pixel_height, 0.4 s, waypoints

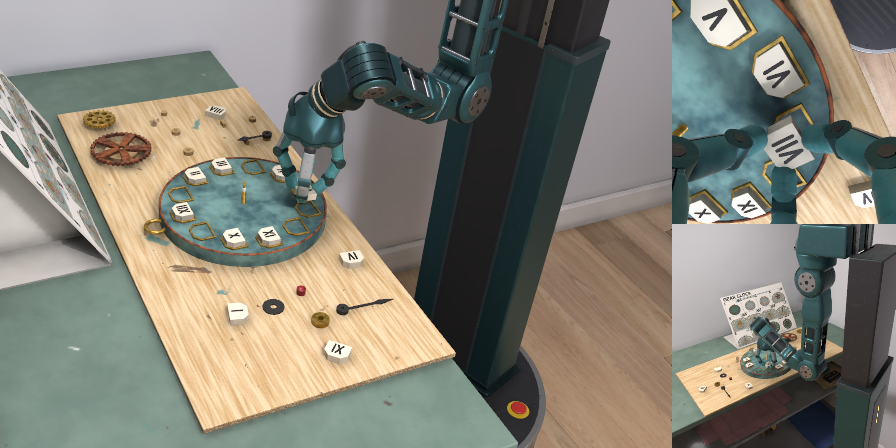R 22 816 1187, -8 100 -5, 82 4 -58, 26, tips 0 -22 152, 20 11 152, -17 10 153. Base. Camera 889, 5 60 80, 100 -9 0

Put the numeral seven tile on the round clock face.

R306196058506494491485t500504498i494496497m507495497 B500500500
